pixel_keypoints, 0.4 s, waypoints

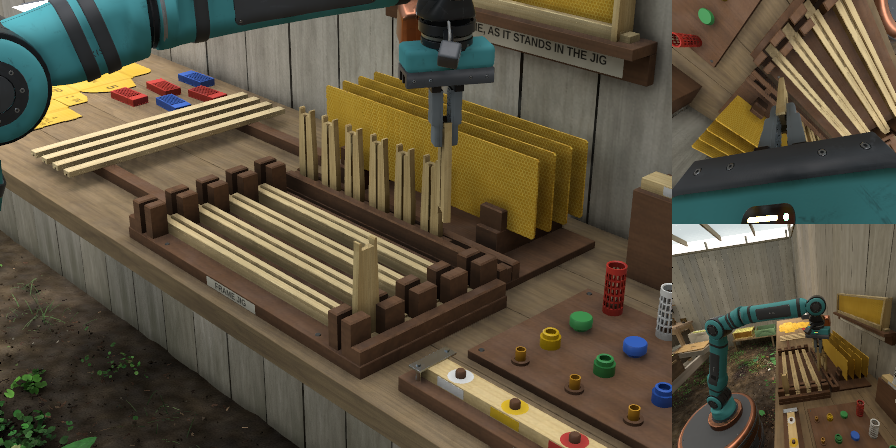R 138 -113 1426, 2 90 44, -98 9 -15, 9. Base. Camera 1550, -2 -90 -43

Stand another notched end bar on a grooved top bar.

R589248459595391456580389464
